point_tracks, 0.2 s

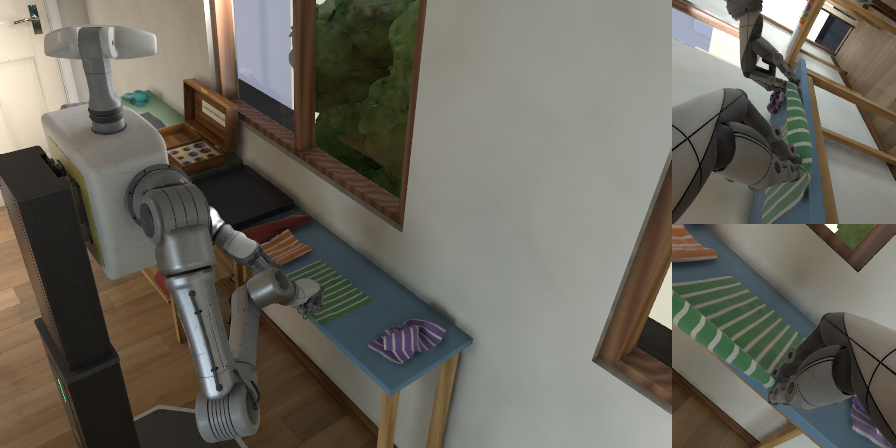R -76 234 1601, 9 75 65, 66 -54 53, 0, tips 17 43 136, 27 55 136, 7 56 137, -11 47 60. L -202 143 1733, 54 62 57, -65 -12 75, 0, tips 17 -43 135, 26 -52 135, 7 -55 138, -11 -46 60. Base. Camera 1137, 3 -83 -56
0: (300.5, 280.1, 1.523)
1: (303.8, 313.6, 1.596)
2: (308.9, 308.9, 1.607)
3: (0.017, 0.043, 0.136)
4: (0.027, 0.055, 0.136)
5: (0.007, 0.056, 0.137)
6: (-0.011, 0.047, 0.060)
10: (238.0, 248.0, 1.665)
11: (262.6, 272.3, 1.740)
12: (266.5, 273.5, 1.725)
13: (0.017, -0.043, 0.135)
14: (0.026, -0.052, 0.135)
15: (0.007, -0.055, 0.138)
16: (-0.011, -0.046, 0.060)
base: (0.000, 0.000, 0.000)

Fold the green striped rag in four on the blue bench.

0: (302.7, 277.9, 1.522)
1: (305.0, 311.7, 1.594)
2: (310.2, 307.2, 1.605)
3: (0.019, 0.060, 0.131)
4: (0.024, 0.046, 0.133)
5: (0.006, 0.047, 0.132)
6: (-0.011, 0.046, 0.060)
10: (239.5, 245.4, 1.665)
11: (263.7, 270.0, 1.740)
12: (267.6, 271.3, 1.725)
13: (0.019, -0.058, 0.130)
14: (0.024, -0.047, 0.133)
15: (0.006, -0.046, 0.132)
